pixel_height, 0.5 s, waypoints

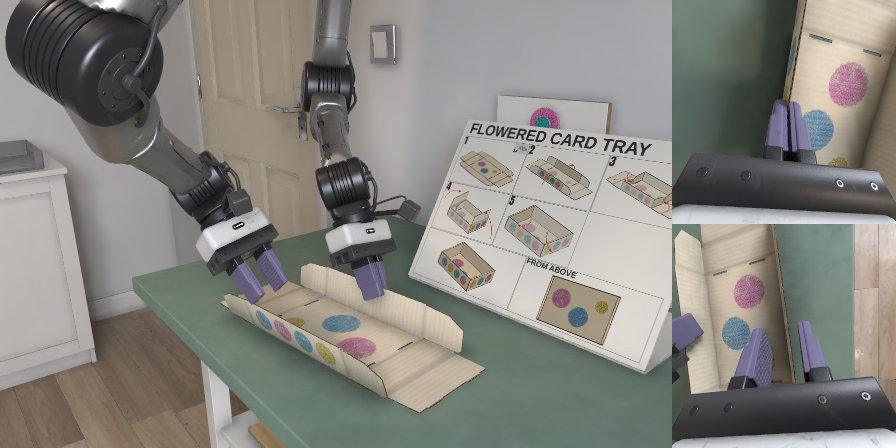R -108 325 749, 53 75 -40, -72 15 -67, 30. L 47 372 829, 25 86 -45, -73 -14 -67, 1. Base. Camera 417, -1 30 95, 100 3 0

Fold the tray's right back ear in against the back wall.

R204283074487502490500 L374289045500499500499 B500500500
